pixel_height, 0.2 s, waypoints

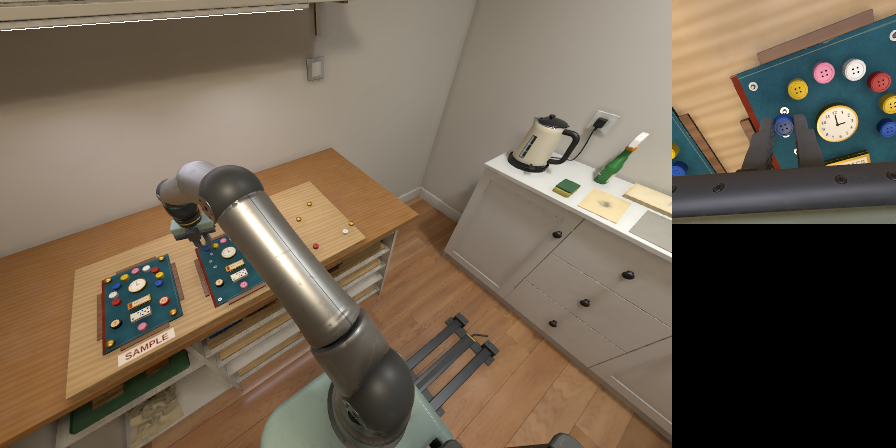R -428 636 514, 0 100 0, 94 0 33, 19. Base. Camera 699, 0 72 70, 100 0 0

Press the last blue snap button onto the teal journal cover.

R206246060500500500481
